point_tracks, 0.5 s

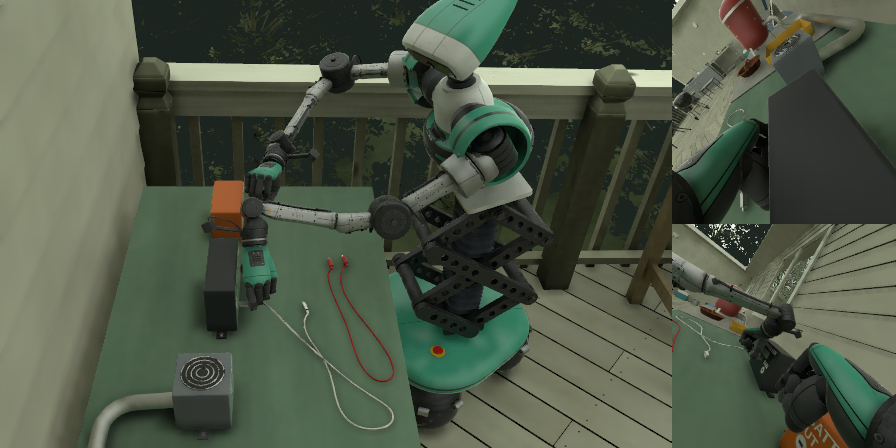R -185 -39 1845, -12 99 -10, -26 -13 -96, 0, tips 21 44 80, 17 47 124, 6 44 75, -10 40 66, -22 38 60. L -197 186 1663, -6 83 55, -24 -54 80, 9, tips 17 -30 107, 18 -65 107, 7 -43 73, -10 -41 62, -22 -40 56. Base. Camera 1933, 5 -79 -61
0: (270.0, 162.9, 1.857)
1: (265.3, 208.6, 1.855)
2: (262.6, 207.4, 1.836)
3: (0.021, 0.044, 0.080)
4: (0.017, 0.047, 0.124)
5: (0.006, 0.044, 0.075)
6: (-0.010, 0.040, 0.066)
7: (-0.022, 0.038, 0.060)
10: (250.7, 261.0, 1.597)
11: (249.9, 298.3, 1.674)
12: (251.7, 306.2, 1.651)
13: (0.017, -0.030, 0.107)
14: (0.018, -0.065, 0.107)
15: (0.007, -0.043, 0.073)
16: (-0.010, -0.041, 0.062)
17: (-0.022, -0.040, 0.056)
base: (0.000, 0.000, 0.000)

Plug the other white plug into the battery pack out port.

0: (270.2, 162.9, 1.857)
1: (265.5, 208.6, 1.854)
2: (262.8, 207.4, 1.835)
10: (255.0, 254.9, 1.587)
11: (254.0, 292.6, 1.665)
12: (256.0, 300.6, 1.641)
13: (0.018, -0.029, 0.107)
14: (0.017, -0.064, 0.107)
15: (0.007, -0.044, 0.075)
16: (-0.010, -0.041, 0.066)
17: (-0.022, -0.040, 0.058)
base: (0.000, 0.000, 0.001)
